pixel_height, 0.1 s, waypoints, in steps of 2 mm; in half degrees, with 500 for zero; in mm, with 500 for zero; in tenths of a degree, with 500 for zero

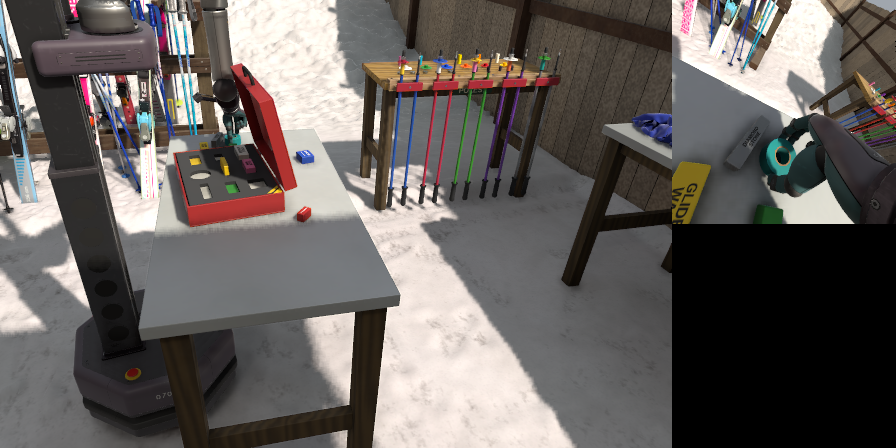R -358 666 1668, 0 100 0, 0 0 100, 51, tips 15 13 124, 24 78 125, 6 78 125, -10 40 64, -21 39 58. Base. Camera 1471, 1 52 85, 100 -3 0

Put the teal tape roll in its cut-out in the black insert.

R232135403500499501485t501518497i499490499m500491498r500500497l501501497 B499500500
